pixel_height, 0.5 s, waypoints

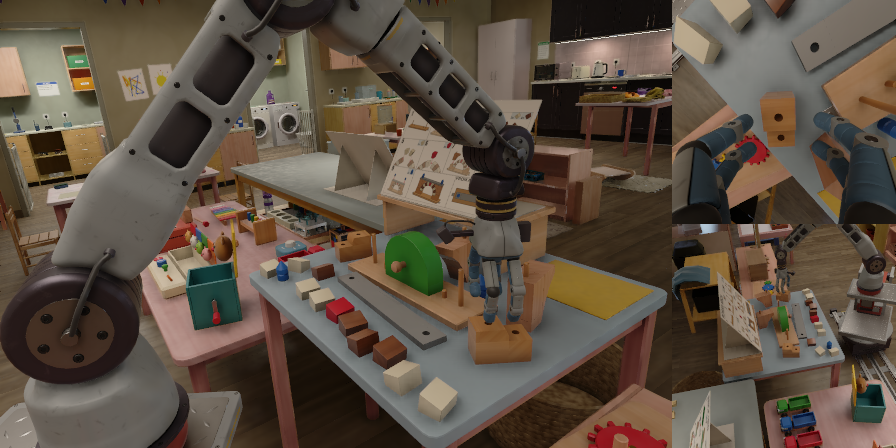R 231 370 651, 0 100 0, 4 0 100, 67, tips 18 -42 146, 18 41 147, -18 41 147, -18 -42 147. Base. Camera 472, -3 31 95, 100 9 0

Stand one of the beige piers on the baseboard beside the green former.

R495309087500497500501t500501500i500500500m500500500r500499500 B500500500
